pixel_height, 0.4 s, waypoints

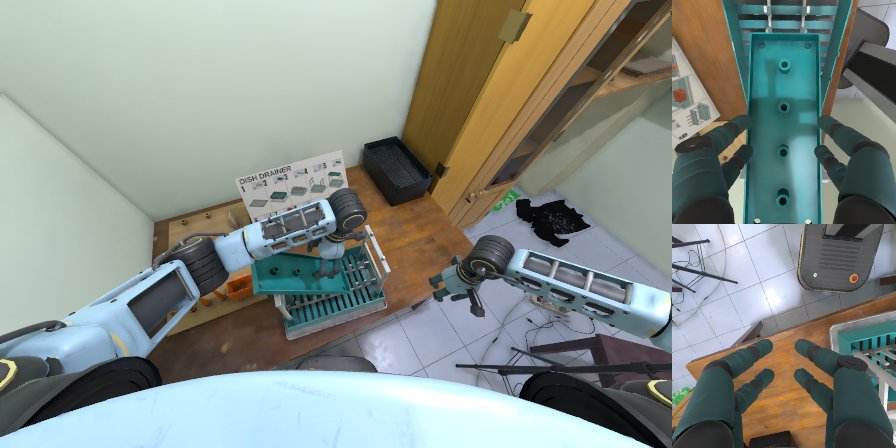R 306 627 199, 0 100 0, -100 0 -6, 22, tips 19 -19 131, 19 19 131, -19 19 131, -19 -19 131. L -46 573 267, -31 95 -9, 30 1 -95, 69, tips 19 43 131, 19 -43 131, -19 -43 131, -19 43 131. Base. Camera 835, 0 82 57, 100 0 0

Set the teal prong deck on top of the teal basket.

R444291209500500500501t500500499i500501500m500500500r500499500 L317263247490499530501t500500500i500499500m500500500 B500500500
